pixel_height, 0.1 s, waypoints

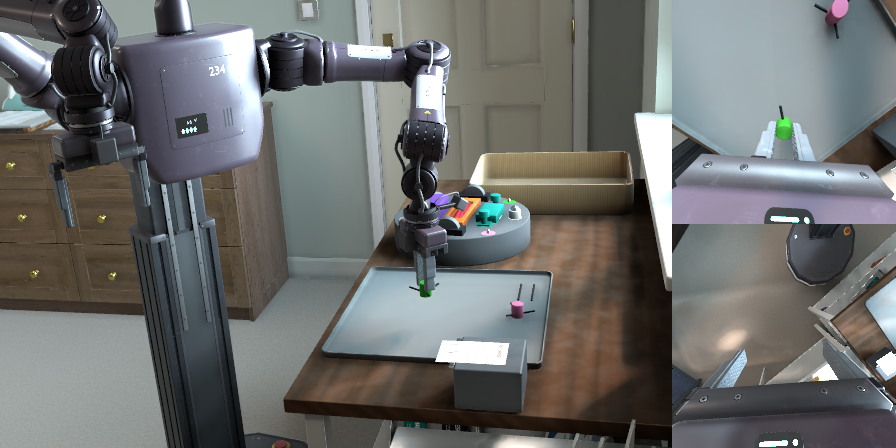R -380 378 1243, 0 100 0, 81 0 59, 110. L 117 682 1567, 0 100 0, 37 0 -93, 22. Base. Camera 778, -3 33 94, 100 9 0

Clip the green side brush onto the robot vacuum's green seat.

R106207400500500500500 L425268120501499500478 B500500500
